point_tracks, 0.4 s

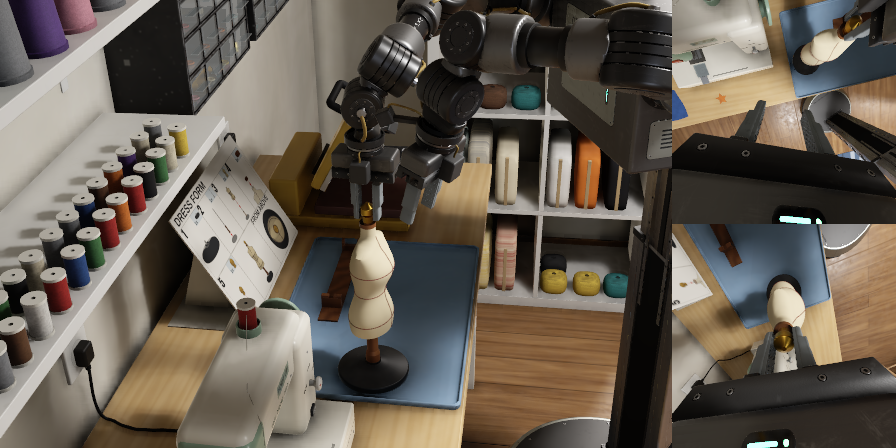R 56 -22 1650, 5 87 49, 95 12 -30, 24. L 127 -26 1433, -16 77 62, 60 -42 68, 50. Base. Camera 1167, -5 -87 -50
0: (364.3, 149.5, 1.591)
1: (354.7, 209.3, 1.657)
2: (378.5, 212.1, 1.644)
10: (434.9, 142.0, 1.359)
11: (429.6, 197.0, 1.457)
12: (405.0, 215.5, 1.409)
base: (0.000, 0.000, 0.000)

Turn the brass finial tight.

0: (364.2, 149.7, 1.591)
1: (358.8, 204.1, 1.674)
2: (374.4, 217.9, 1.627)
10: (434.8, 142.1, 1.359)
11: (429.4, 197.2, 1.457)
12: (404.9, 215.7, 1.409)
